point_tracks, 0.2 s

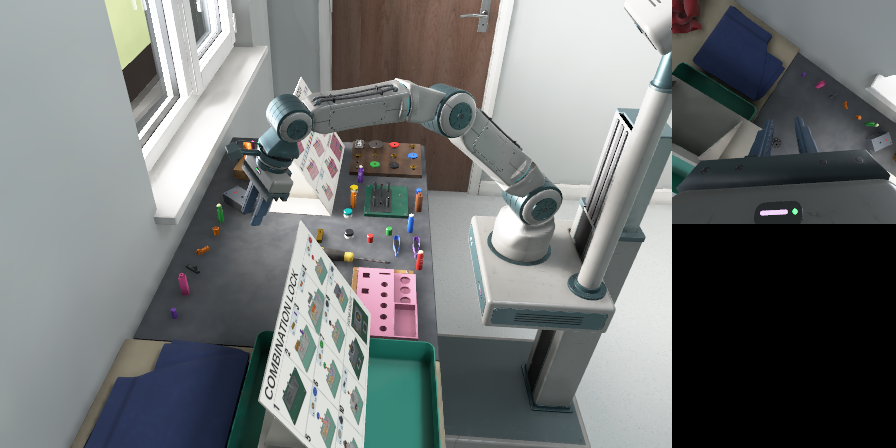R -170 -21 1109, -39 76 52, -52 -64 56, 30. Base. Camera 1005, 0 -79 -61
0: (270.3, 164.1, 1.047)
1: (256.6, 220.4, 1.095)
2: (245.8, 204.8, 1.123)
base: (0.000, 0.000, 0.000)

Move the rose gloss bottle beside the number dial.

0: (258.5, 176.7, 1.092)
1: (240.9, 230.1, 1.134)
2: (233.1, 215.2, 1.164)
